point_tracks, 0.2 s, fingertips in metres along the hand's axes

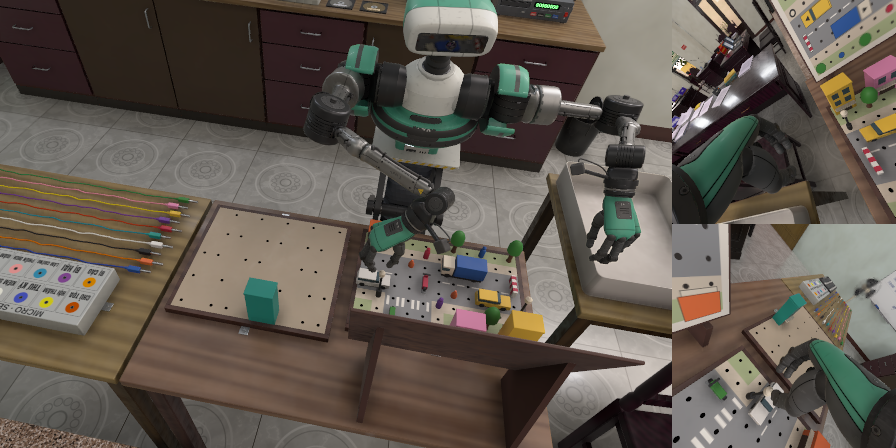R 108 97 1059, -5 66 75, -99 7 -12, 25, tips 15 26 124, 24 67 125, 6 67 125, -10 40 64, -22 40 57. L 602 61 1034, -6 68 73, 1 -73 68, 25, tips 15 -27 124, 24 -67 125, 7 -67 125, -10 -40 66, -22 -39 60. Base. Camera 1790, 5 -68 -73
0: (387.3, 231.2, 0.969)
1: (389.5, 262.7, 1.062)
2: (371.0, 264.1, 1.056)
3 thumb: (0.015, 0.026, 0.124)
4 index: (0.024, 0.067, 0.125)
5 middle: (0.006, 0.067, 0.125)
6 ring: (-0.010, 0.040, 0.064)
7 little: (-0.022, 0.040, 0.057)
10: (619.9, 213.2, 0.946)
11: (589.2, 241.7, 1.049)
12: (596.8, 256.7, 1.018)
13 thumb: (0.015, -0.027, 0.124)
14 index: (0.024, -0.067, 0.125)
15 middle: (0.007, -0.067, 0.125)
16 ring: (-0.010, -0.040, 0.066)
17 little: (-0.022, -0.039, 0.060)
base: (0.000, 0.000, 0.000)

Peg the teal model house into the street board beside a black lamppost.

0: (374.3, 227.0, 0.946)
1: (380.8, 257.7, 1.044)
2: (355.2, 262.8, 1.030)
3 thumb: (0.015, 0.015, 0.124)
4 index: (0.024, 0.079, 0.125)
5 middle: (0.006, 0.078, 0.125)
6 ring: (-0.010, 0.040, 0.065)
7 little: (-0.022, 0.040, 0.059)
10: (619.3, 213.1, 0.947)
11: (588.7, 241.5, 1.050)
12: (596.4, 256.7, 1.018)
13 thumb: (0.015, -0.026, 0.124)
14 index: (0.023, -0.066, 0.125)
17 little: (-0.021, -0.039, 0.059)
